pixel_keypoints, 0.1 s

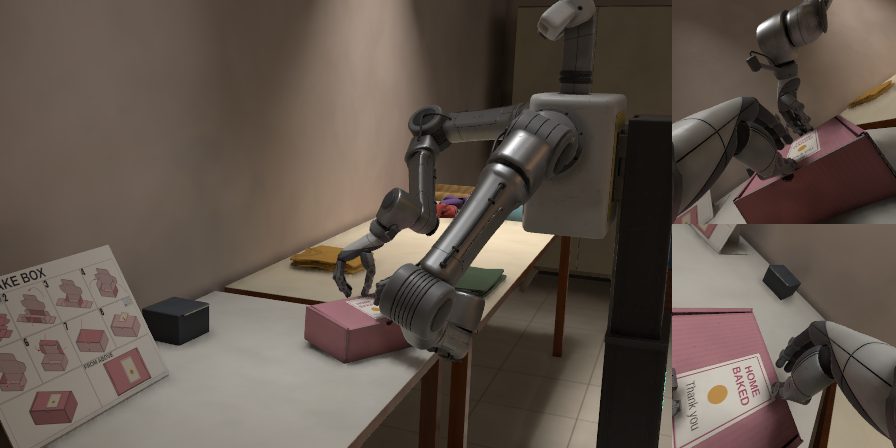R 48 162 1963, 2 98 19, -98 -1 20, 23, tips 15 30 134, 25 68 135, 6 70 135, -11 72 131. L 122 187 1842, -51 51 69, 43 85 -31, 23, tips 15 -28 135, 25 -67 136, 6 -67 136, -11 -67 131. Base. Camera 1429, 2 -98 -19

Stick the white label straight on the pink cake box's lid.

R522528492531600492516600492t500501500i500501500m501500500 L584579491560637489546597494t495528500i500500499m500500500r500500500 B500500500
